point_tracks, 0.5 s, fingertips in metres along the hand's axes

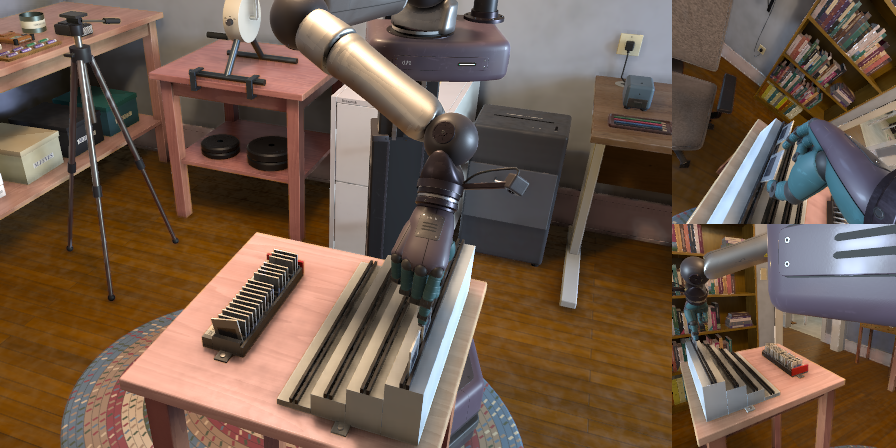R 133 115 916, -2 86 51, -35 47 -81, 34, tips 15 13 125, 15 80 126, 7 43 74, -10 40 66, -21 39 59. Base. Camera 720, 2 -86 -51
0: (436.1, 231.6, 0.854)
1: (432.2, 292.1, 0.938)
2: (423.3, 313.7, 0.894)
3 thumb: (0.015, 0.013, 0.125)
4 index: (0.015, 0.080, 0.126)
5 middle: (0.007, 0.043, 0.074)
6 ring: (-0.010, 0.040, 0.066)
7 little: (-0.021, 0.039, 0.059)
base: (0.000, 0.000, 0.000)

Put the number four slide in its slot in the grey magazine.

0: (435.3, 238.8, 0.860)
1: (429.9, 302.1, 0.936)
2: (424.2, 316.0, 0.908)
3 thumb: (0.015, 0.018, 0.125)
4 index: (0.015, 0.074, 0.126)
5 middle: (0.007, 0.044, 0.074)
